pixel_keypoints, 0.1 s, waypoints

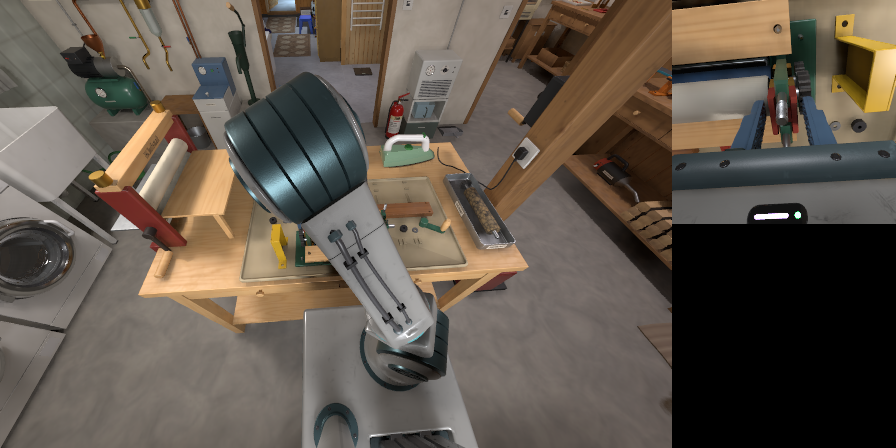R -92 0 715, -1 59 81, -100 5 -5, 38. Base. Camera 742, 0 -59 -81

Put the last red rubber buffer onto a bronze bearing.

R465449460479489466460490466 B501500500
